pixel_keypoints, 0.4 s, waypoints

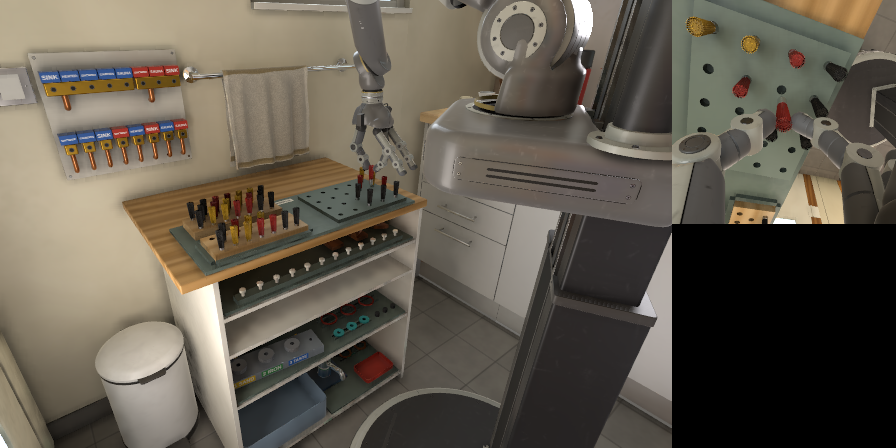R 104 -175 1157, 3 90 42, 79 24 -57, 12, tips 0 -19 176, 30 117 164, 0 16 178, -30 117 164. Base. Camera 485, 1 -89 -45

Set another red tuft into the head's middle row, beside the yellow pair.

R520334453517399452522401457t500503499i500493504m500496498r500496503 B500500500
